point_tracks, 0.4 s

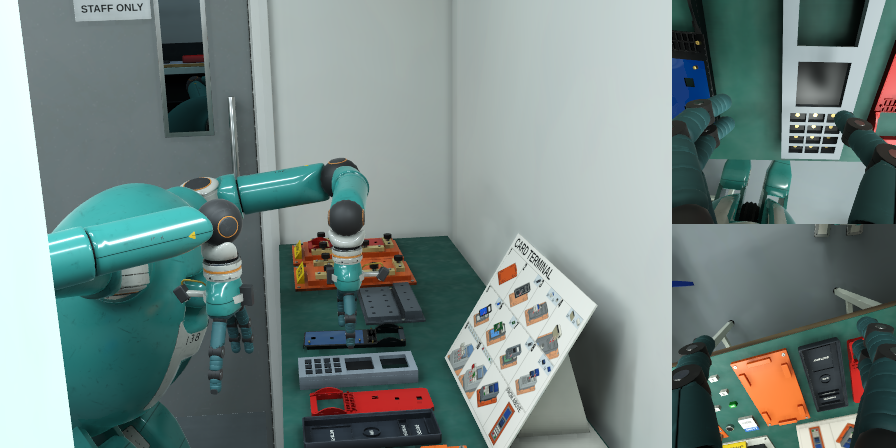R -171 223 1346, 4 96 26, 17 -27 95, 126, tips 0 -75 146, 12 74 147, -12 74 147. L 26 214 1702, 3 97 26, 4 26 -97, 95, tips 0 57 146, 12 -55 147, -12 -55 147. Base. Camera 720, -4 -97 -25
0: (223.4, 291.6, 1.314)
1: (214.7, 382.4, 1.276)
2: (241.3, 343.7, 1.415)
3: (0.000, -0.075, 0.146)
4: (0.012, 0.074, 0.147)
5: (-0.012, 0.074, 0.147)
10: (346.7, 272.4, 1.671)
11: (349.6, 339.6, 1.646)
12: (346.5, 318.2, 1.757)
13: (0.000, 0.057, 0.146)
14: (0.012, -0.055, 0.147)
15: (-0.012, -0.055, 0.147)
base: (0.000, 0.000, 0.000)

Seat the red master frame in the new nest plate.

0: (223.3, 291.8, 1.314)
1: (214.7, 382.6, 1.276)
2: (241.3, 343.9, 1.415)
10: (352.1, 288.8, 1.574)
11: (355.9, 360.5, 1.549)
12: (351.3, 336.7, 1.660)
13: (0.000, 0.056, 0.146)
14: (0.012, -0.056, 0.147)
